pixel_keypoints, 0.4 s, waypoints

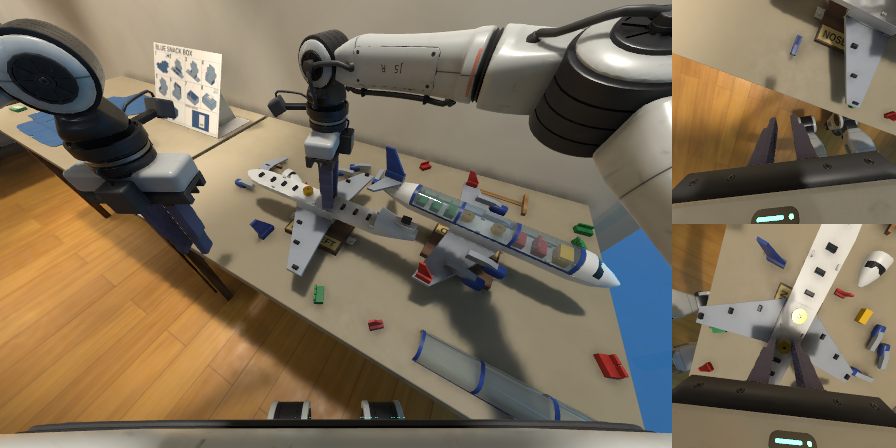R -14 -62 512, 0 66 75, 23 -73 64, 31. L -246 36 389, 0 66 75, 100 1 -1, 25. Base. Head 0 49. Camera 475, 0 -66 -75

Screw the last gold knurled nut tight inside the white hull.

R492387500500467506487449494 L316450500 B500500500 E500500
